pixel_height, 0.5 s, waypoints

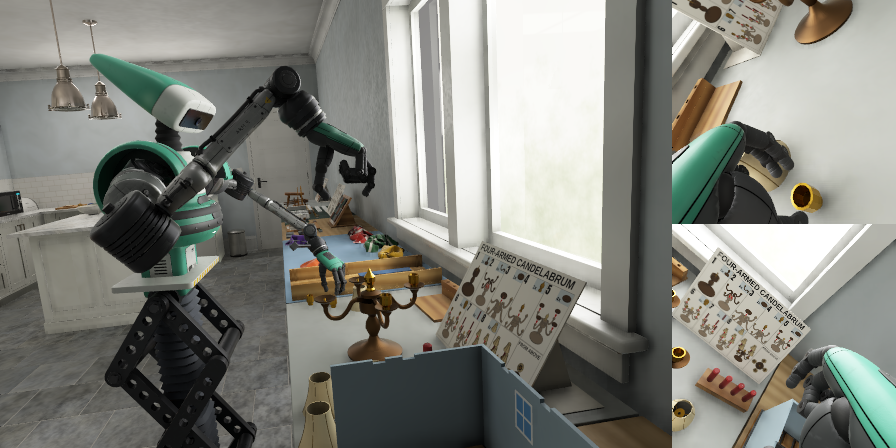R 13 75 799, -1 100 0, 98 1 21, 40, tips 15 9 117, 15 85 118, 6 43 74, -10 40 66, -22 39 59. L -52 471 1487, 0 100 0, -73 0 68, 42, tips 15 -18 124, 23 -75 126, 6 -76 126, -10 -40 66, -21 -39 60. Base. Camera 538, -1 16 99, 100 8 0

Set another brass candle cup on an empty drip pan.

R345194463500500500501t500500500i500499500m500501500r500500500l500500500 L332298032500500500501t501499500i500499500r500500500l500500500 B500500500
